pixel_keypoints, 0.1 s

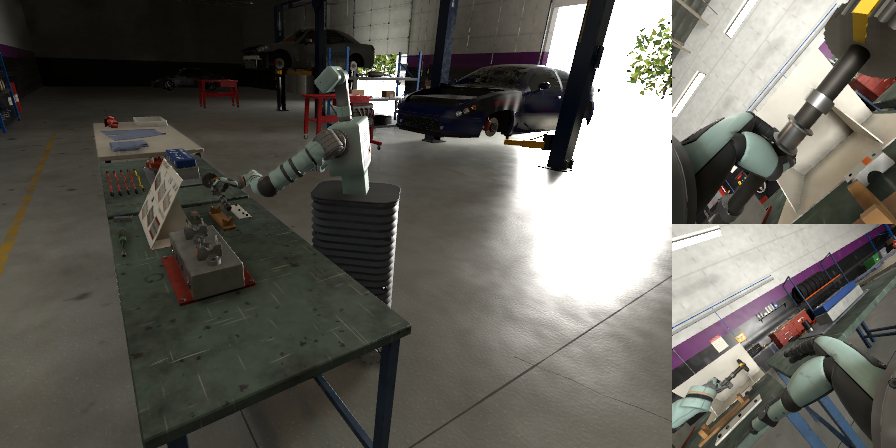R -259 -323 2108, -40 39 -83, -91 -25 32, 81, tips 13 -10 103, 18 89 104, 3 90 105. L -574 -145 1725, -64 75 -13, 53 56 63, 0, tips 12 -35 102, 17 -40 103, 2 -40 102. Base. Camera 666, 2 -92 -38

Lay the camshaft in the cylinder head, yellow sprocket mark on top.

R464407500462417500447412500 L395422499379452500376449500t506470482i499519489m502506496 B500500500
